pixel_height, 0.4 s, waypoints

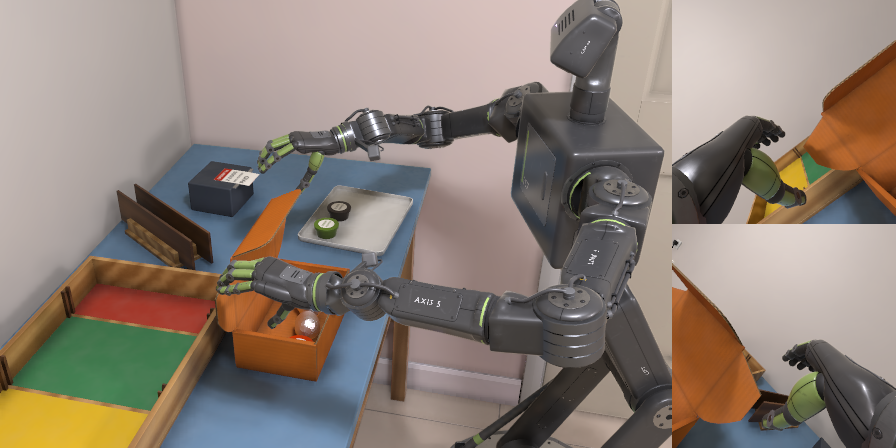R -118 750 1434, -62 76 -18, -73 -65 -23, 85, tips 15 -3 125, 21 97 126, 4 97 126, -12 98 122, -28 98 106. L -144 755 1008, -60 76 25, 70 65 -30, 86, tips 15 4 124, 21 -97 126, 4 -97 125, -13 -98 121, -27 -95 107. Base. Camera 996, 0 52 86, 100 1 0

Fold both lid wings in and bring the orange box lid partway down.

R271180231498530513501t500500500i500500500m500500500r500500500l500500499 L203297231505501512501t500501500i500501500m500500500r500500500l499497499
